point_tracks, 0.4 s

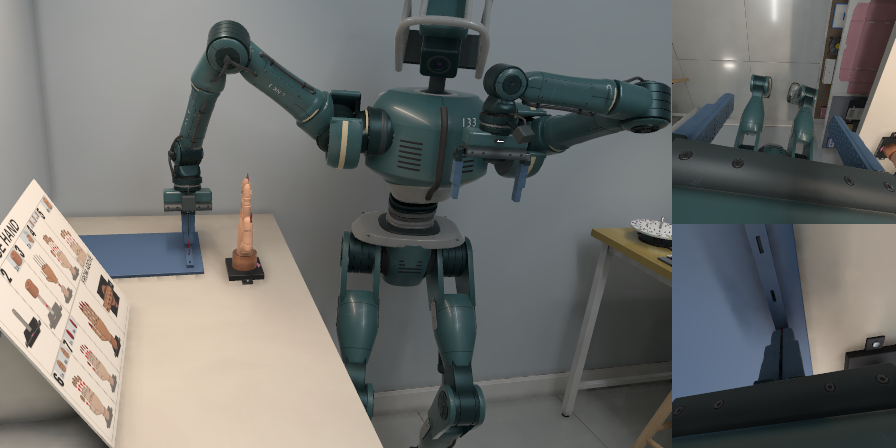R -360 35 1416, -4 97 24, 95 -3 30, 1. L 286 -59 1109, -7 94 34, -100 -5 -8, 110. Base. Camera 586, 7 -94 -34
0: (186.5, 188.9, 1.388)
1: (183.1, 237.4, 1.413)
2: (191.9, 237.1, 1.419)
10: (495.3, 130.2, 1.067)
11: (451.4, 190.6, 1.103)
12: (517.7, 194.1, 1.114)
base: (0.000, 0.000, 0.000)

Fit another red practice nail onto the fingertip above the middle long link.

0: (187.5, 177.9, 1.376)
1: (184.3, 227.0, 1.402)
2: (192.8, 226.7, 1.408)
10: (495.4, 130.0, 1.067)
11: (451.5, 190.4, 1.103)
12: (517.7, 194.0, 1.114)
